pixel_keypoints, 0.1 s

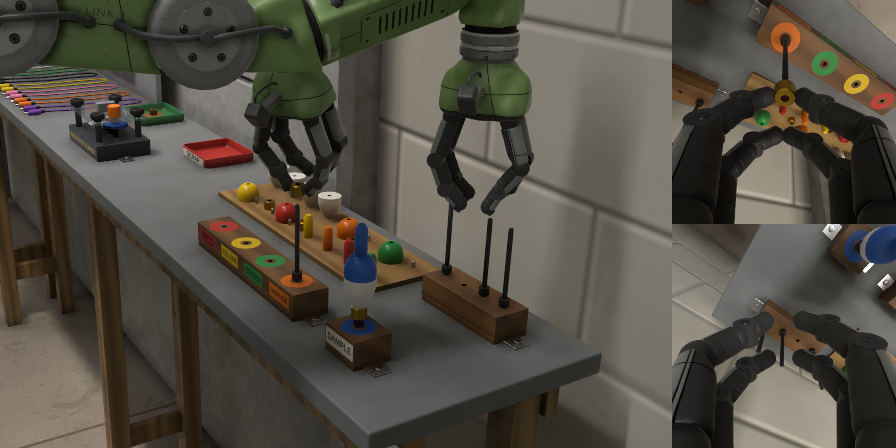R 154 -32 983, -2 93 36, -94 -14 32, 15, tips 19 -15 147, 18 15 147, -18 15 146, -18 -15 146. L -37 -59 1088, 11 82 57, -88 -19 43, 13, tips 18 15 147, 18 -14 147, -18 -7 144, -18 6 144. Base. Camera 500, 2 -93 -36

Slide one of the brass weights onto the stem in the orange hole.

R648293500658458499622452501t500500500i500500500m500500500r500500500 L455302501461433499476438504t500492497i500511496m500503499r500498499 B500500500
